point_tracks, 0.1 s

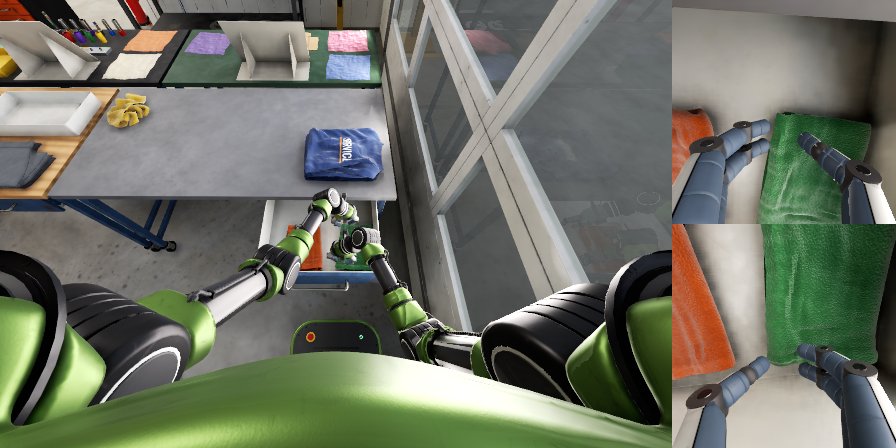R 24 147 969, -1 45 89, 100 4 -1, 30, tips 0 -24 145, 12 22 147, -12 23 146. L 38 -7 1047, 1 34 94, 100 4 -2, 30, tips 0 24 145, 12 -23 146, -12 -23 147. Base. Head 0 62. Camera 1644, 0 -47 -88
0: (341.7, 248.3, 0.862)
1: (334.7, 258.4, 0.970)
2: (346.8, 258.9, 0.969)
3: (0.000, -0.024, 0.145)
4: (0.012, 0.022, 0.147)
5: (-0.012, 0.023, 0.146)
10: (344.3, 211.1, 0.934)
11: (349.1, 221.7, 1.047)
12: (337.9, 221.3, 1.048)
13: (0.000, 0.024, 0.145)
14: (0.012, -0.023, 0.146)
15: (-0.012, -0.023, 0.147)
base: (0.000, 0.000, 0.000)
head: (0.000, 1.083)

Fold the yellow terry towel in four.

0: (341.6, 246.1, 0.846)
1: (334.5, 256.7, 0.954)
2: (346.8, 257.2, 0.953)
3: (0.000, -0.025, 0.145)
5: (-0.012, 0.022, 0.147)
10: (344.6, 208.8, 0.918)
11: (349.4, 219.8, 1.031)
12: (338.0, 219.3, 1.032)
head: (0.002, 1.083)
